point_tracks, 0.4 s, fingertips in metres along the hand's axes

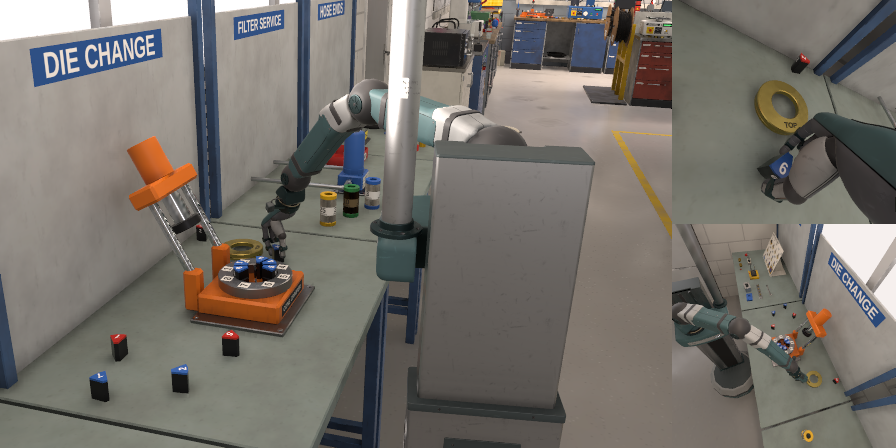R -161 76 1847, 11 98 18, -62 -8 78, 26, tips 16 18 124, 16 75 125, 7 44 68. Base. Camera 754, 3 -94 -35
0: (270.1, 207.6, 1.825)
1: (280.3, 251.9, 1.829)
2: (271.0, 250.0, 1.865)
3 thumb: (0.016, 0.018, 0.124)
4 index: (0.016, 0.075, 0.125)
5 middle: (0.007, 0.044, 0.068)
base: (0.000, 0.000, 0.000)

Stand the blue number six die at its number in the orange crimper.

0: (271.0, 205.5, 1.818)
1: (280.4, 250.0, 1.827)
2: (271.0, 247.5, 1.862)
3 thumb: (0.015, 0.018, 0.124)
4 index: (0.016, 0.075, 0.126)
5 middle: (0.006, 0.043, 0.073)
